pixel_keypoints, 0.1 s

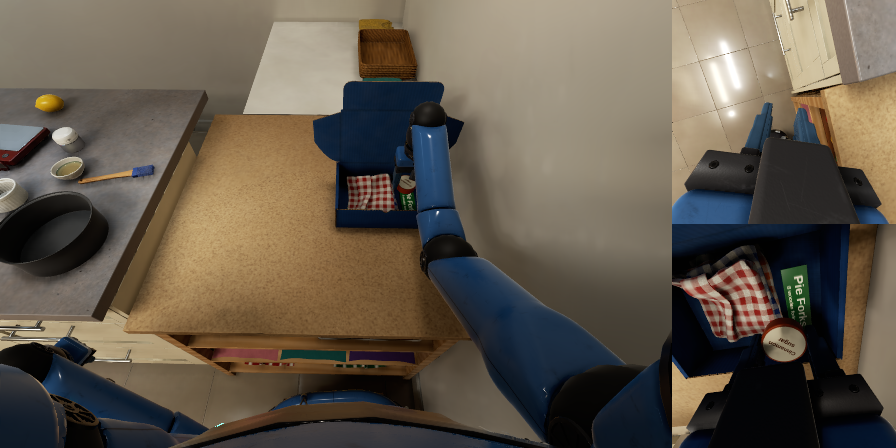R 202 -116 850, -1 52 85, 100 1 0, 54. L -518 286 592, -38 37 85, 45 -72 52, 31. Base. Head -3 54. Camera 752, 0 -58 -81

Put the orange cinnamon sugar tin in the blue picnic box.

R578393500557438500580439500 L215715502253693502230730502 B500473501
